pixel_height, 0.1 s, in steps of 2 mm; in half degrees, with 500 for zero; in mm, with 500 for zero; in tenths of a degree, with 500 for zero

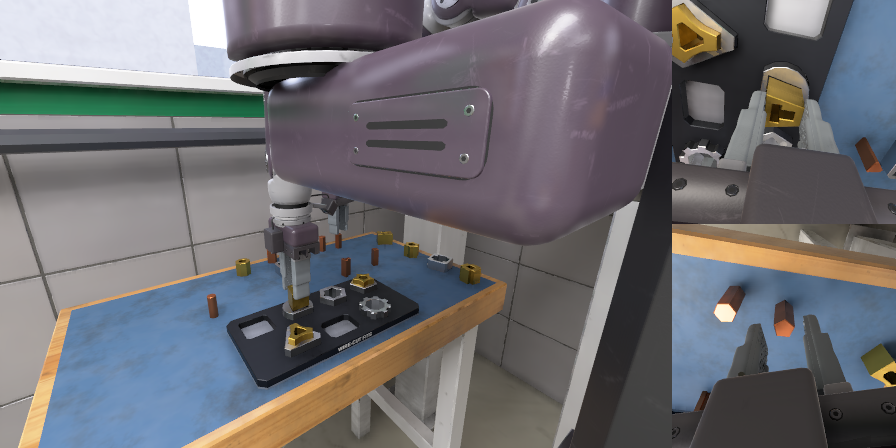R 4 272 845, -1 100 0, 58 1 81, 34. L -75 268 493, 0 100 0, -58 0 82, 31. Base. Camera 1134, 0 29 96, 100 1 0

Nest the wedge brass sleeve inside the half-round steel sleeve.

R338228429501500500500 L295287431501500500469 B500500500
